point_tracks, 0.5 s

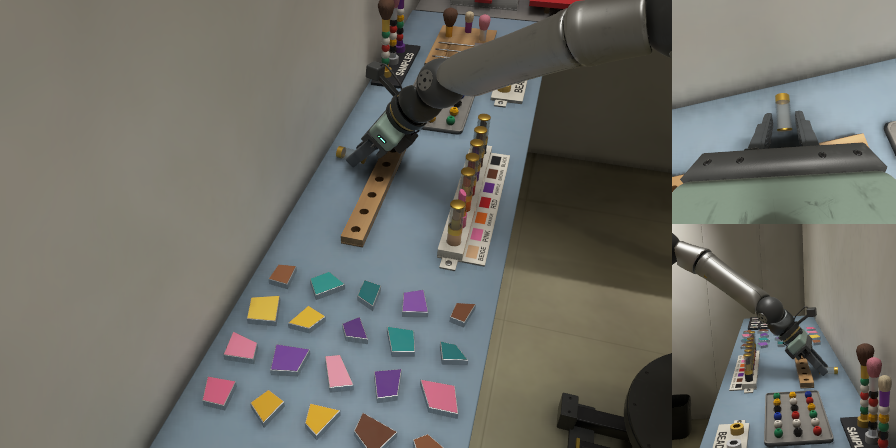R 42 -127 1193, -55 41 73, 45 -58 67, 32. Base. Camera 689, -3 -77 -64
0: (399.4, 117.3, 1.105)
1: (351.8, 159.9, 1.175)
2: (364.3, 145.1, 1.210)
base: (0.000, 0.000, 0.000)

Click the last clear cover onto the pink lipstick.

0: (399.7, 109.7, 1.094)
1: (355.9, 148.8, 1.175)
2: (360.7, 143.0, 1.189)
